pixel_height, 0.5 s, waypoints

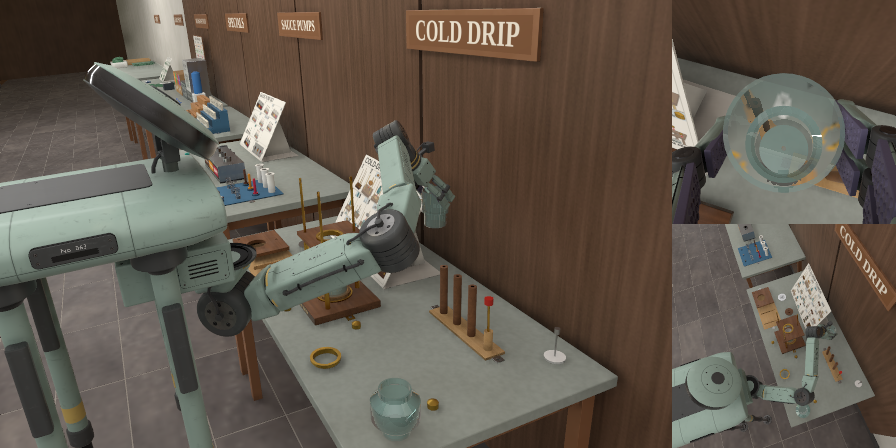R 233 513 1415, 49 78 39, 63 -1 -78, 73. Base. Camera 854, -3 38 93, 100 7 0

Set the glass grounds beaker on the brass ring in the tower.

R429189359499507502492 B500500500
